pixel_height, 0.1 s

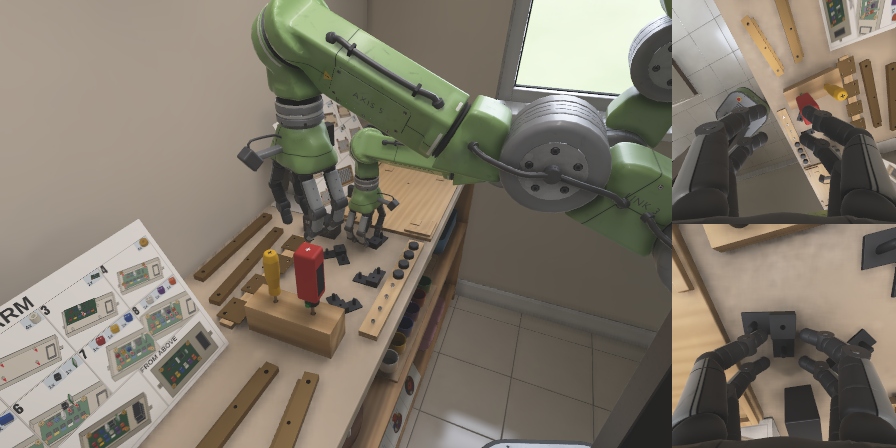R 60 653 906, 0 100 0, -60 0 -80, 35, tips 18 -25 146, 18 25 146, -18 25 146, -18 -25 146. L -50 339 514, 0 100 0, -63 0 78, 39, tips 18 27 147, 18 -27 147, -18 -27 147, -18 27 147. Base. Camera 676, -2 56 83, 100 3 0

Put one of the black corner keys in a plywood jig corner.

R364234022500500500491t500504500i500495500m500495500r500505500 L307218336500500500501i500500500m500500500r500500500 B500500500
